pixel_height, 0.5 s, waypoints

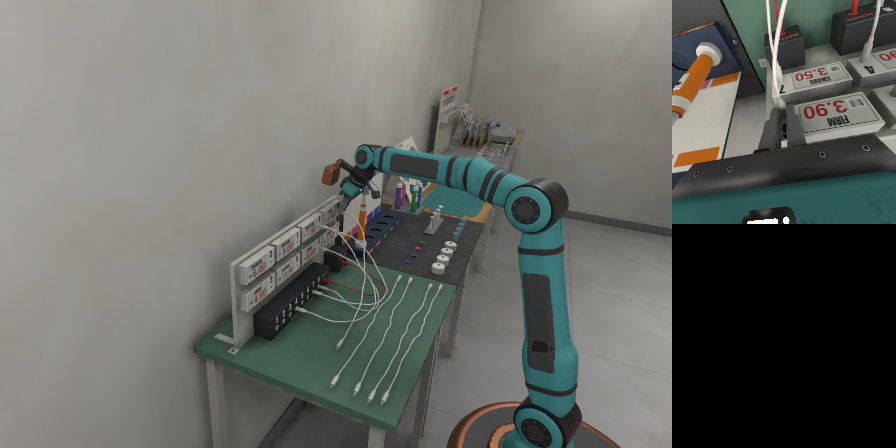R 46 568 1456, -38 91 19, -43 1 -90, 9. Base. Camera 795, 2 39 92, 100 -5 0

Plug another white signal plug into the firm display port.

R341209224499500500515
